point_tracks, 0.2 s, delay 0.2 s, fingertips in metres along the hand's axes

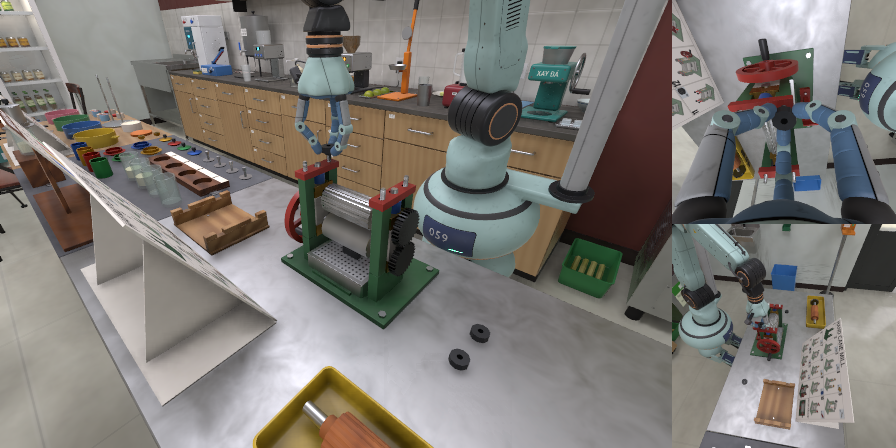R -14 -146 592, 2 85 52, 98 -11 13, 23, tips 0 -18 147, 17 10 146, -18 10 146. Base. Camera 424, -1 -85 -52
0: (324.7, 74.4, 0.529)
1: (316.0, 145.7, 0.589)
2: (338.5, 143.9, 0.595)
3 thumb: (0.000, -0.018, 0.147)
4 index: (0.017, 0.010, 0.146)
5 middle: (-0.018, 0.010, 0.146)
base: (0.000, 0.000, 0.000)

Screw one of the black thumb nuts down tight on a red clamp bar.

0: (324.8, 77.4, 0.532)
1: (320.0, 147.8, 0.592)
2: (334.6, 146.6, 0.596)
3 thumb: (0.000, -0.007, 0.141)
4 index: (0.005, 0.001, 0.140)
5 middle: (-0.006, 0.001, 0.140)
